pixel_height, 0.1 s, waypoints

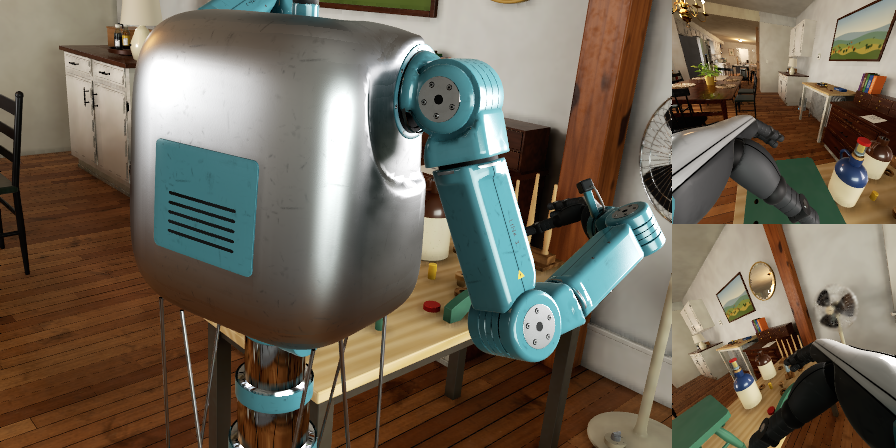R 394 375 1172, -68 42 60, 61 -13 78, 96, tips 15 -12 123, 21 106 124, 4 106 125. L -2 324 1400, 48 70 53, 70 6 -71, 96, tips 15 12 123, 21 -106 124, 4 -106 125. Base. Camera 763, 2 33 95, 100 -5 0

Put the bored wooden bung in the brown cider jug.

R541219388500500500500 L326151439500500500500 B527421595
